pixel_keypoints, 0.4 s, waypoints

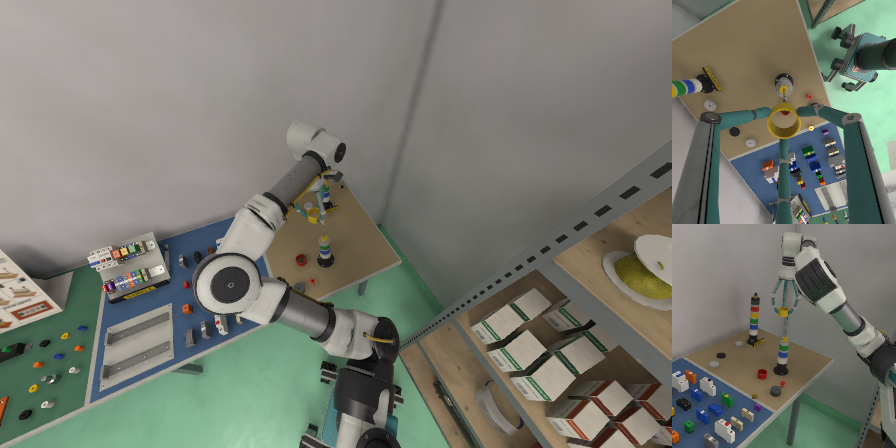R -74 -34 785, 0 60 80, -48 70 -53, 45, tips 0 -29 199, 25 14 199, -25 15 199. Base. Head -74 53. Camera 948, 0 -60 -80

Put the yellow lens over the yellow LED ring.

R485462548490489537483502548t500510498i486492496m513492496 B500500500
